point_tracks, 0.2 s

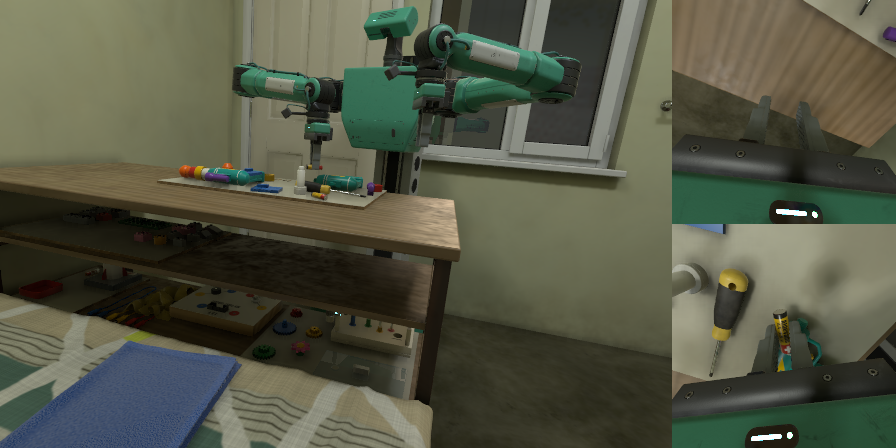R -64 -174 1087, -8 97 22, -33 -23 91, 13. L 201 -192 850, -7 97 24, 2 -24 97, 30. Camera 921, 8 -97 -23
0: (316.3, 122.9, 1.061)
1: (315.1, 164.9, 1.072)
2: (312.0, 164.0, 1.103)
10: (428.2, 86.2, 0.821)
11: (419.1, 140.5, 0.874)
12: (423.5, 140.9, 0.825)

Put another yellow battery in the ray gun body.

0: (332.9, 122.2, 1.082)
1: (333.0, 163.5, 1.098)
2: (326.9, 162.6, 1.120)
10: (428.0, 86.1, 0.822)
11: (418.9, 140.4, 0.874)
12: (423.3, 140.8, 0.826)
